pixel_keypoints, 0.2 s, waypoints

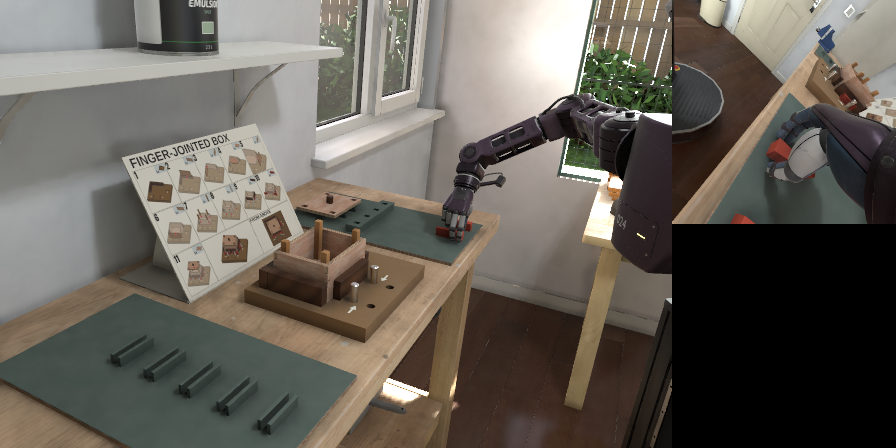R 311 26 1404, -5 93 37, -47 30 -83, 34, tips 12 16 105, 20 63 105, 5 63 105, -8 33 55, -18 33 50. Base. Camera 549, 5 -93 -37

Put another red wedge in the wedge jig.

R628446500623510496619517504t500511500i500489500m500489500r500500500l501500499 B500500500
